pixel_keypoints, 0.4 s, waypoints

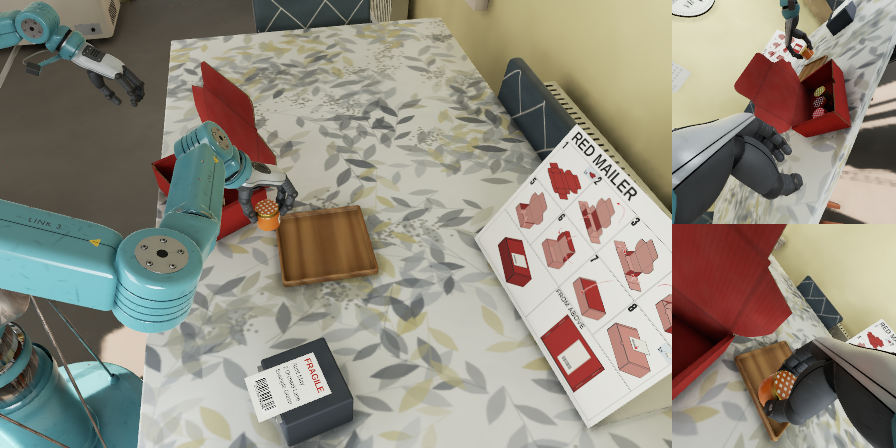R -131 -23 1016, -3 72 69, 83 -38 42, 38, tips 15 21 124, 21 74 125, 4 74 124. L -478 -282 1220, 18 59 79, -97 -5 26, 30, tips 15 -24 124, 21 -69 125, 4 -69 125. Base. Camera 831, -1 -70 -71

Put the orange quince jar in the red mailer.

R386375544384456543402443538t501517496i500487497m501495499 L263248500280314501301314499t500500500i500500500m500501500 B500500500
